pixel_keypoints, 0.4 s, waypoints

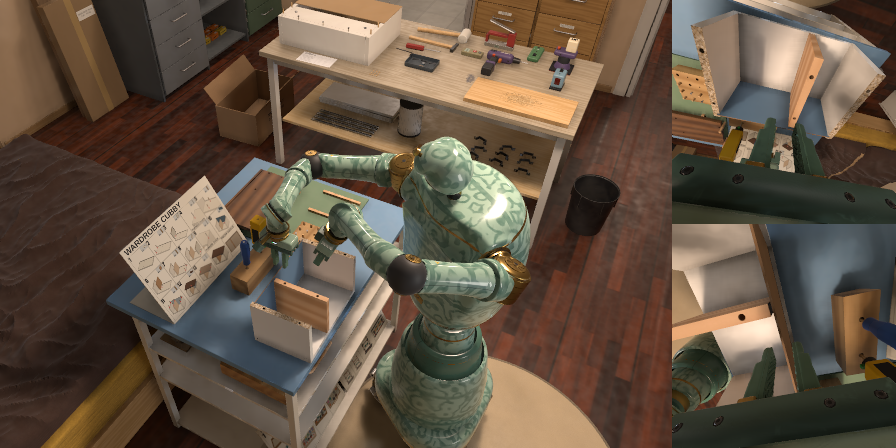R -172 119 1848, -1 73 68, -89 -31 32, 22. L -46 99 1726, -35 56 75, -44 61 -66, 22. Base. Camera 1562, 0 -72 -69

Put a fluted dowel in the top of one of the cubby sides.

R464460555471507551461498554 L497516500480556500487542500 B500500500
